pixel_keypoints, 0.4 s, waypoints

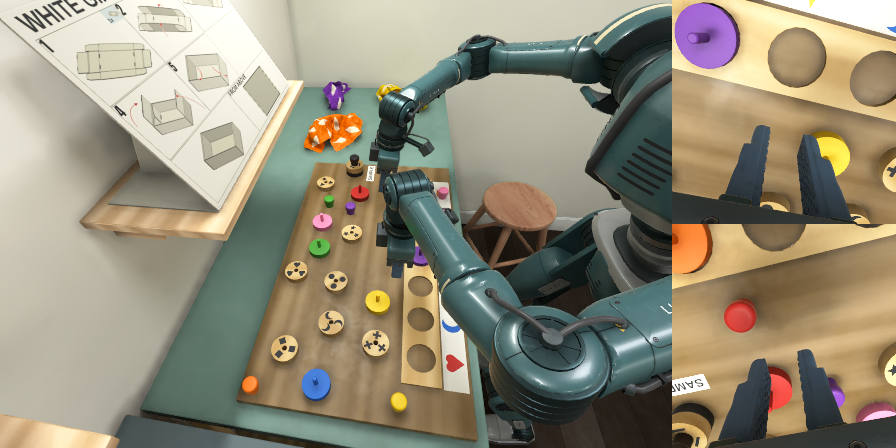R 123 -104 863, -3 68 73, -16 72 -67, 23. L 126 87 687, 6 68 73, -15 73 -67, 23. Base. Camera 658, -6 -68 -73

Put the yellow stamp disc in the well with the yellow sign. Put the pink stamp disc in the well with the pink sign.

R508404464501453468499471467 L544538460540608464542581466 B500500500
